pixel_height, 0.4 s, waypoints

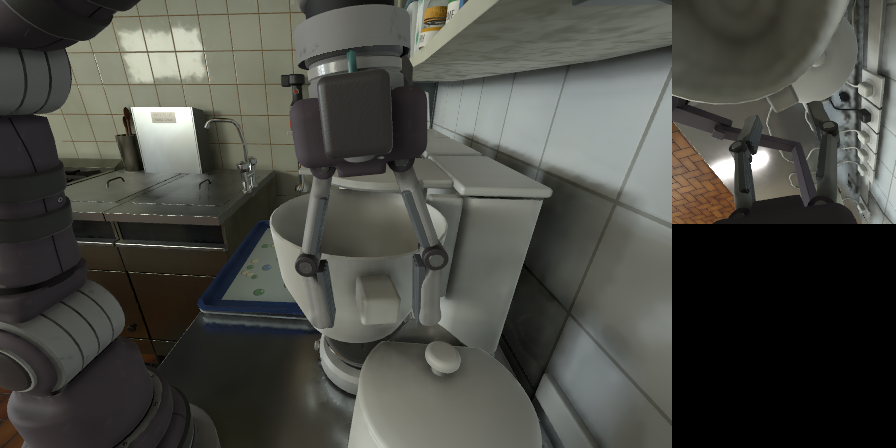R 20 102 128, 11 99 -7, 99 -12 -8, 44. Camera 421, 0 41 91, 100 0 0

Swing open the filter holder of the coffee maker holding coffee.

R250266358493503491500
